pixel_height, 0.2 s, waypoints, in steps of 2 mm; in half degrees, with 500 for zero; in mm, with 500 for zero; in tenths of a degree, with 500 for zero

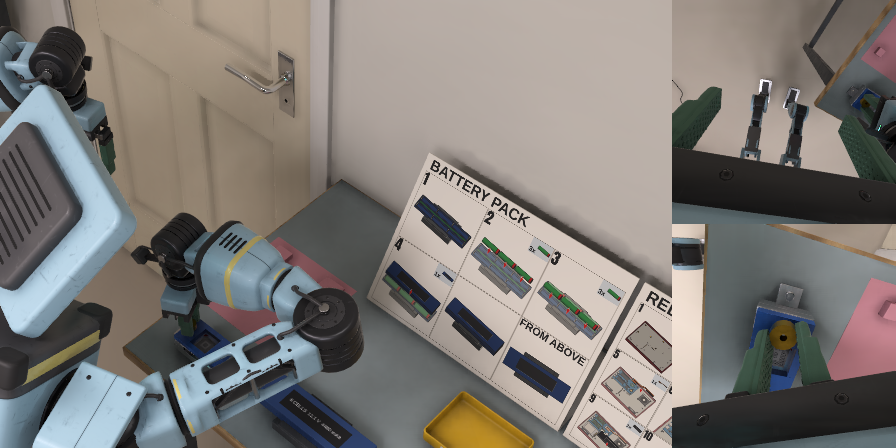R -224 1531 1199, 0 100 0, 24 0 97, 23. L -404 1283 1349, 0 100 0, 91 0 -42, 110. Base. Camera 2437, 1 73 68, 100 -2 0

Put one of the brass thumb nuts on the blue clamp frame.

R189321453500500500514 L077155577 B500500500
